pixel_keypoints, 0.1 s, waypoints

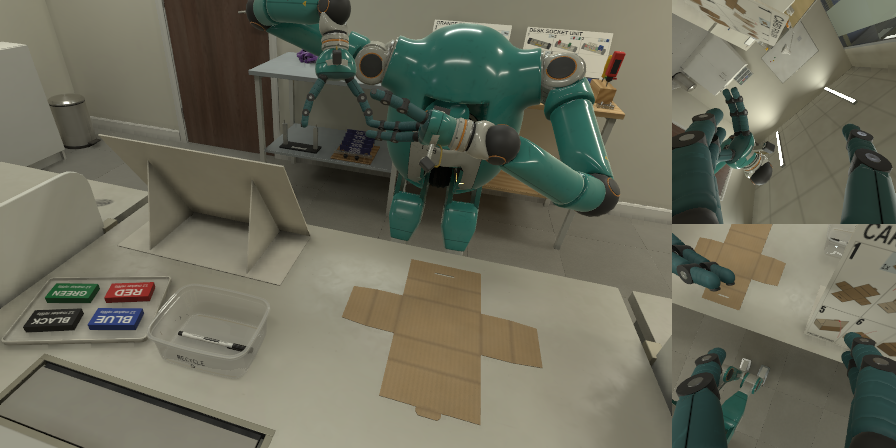R 2 -235 902, 3 99 15, -100 4 -8, 126, tips 0 -75 146, 12 74 147, -12 74 147. L 77 -209 760, -96 -27 9, -4 -17 -98, 126, tips 0 75 145, 12 -74 147, -12 -74 147. Base. Camera 1345, 4 -83 -56

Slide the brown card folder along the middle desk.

R499260500532342500468344500 L593407519523376574538459516 B500500500
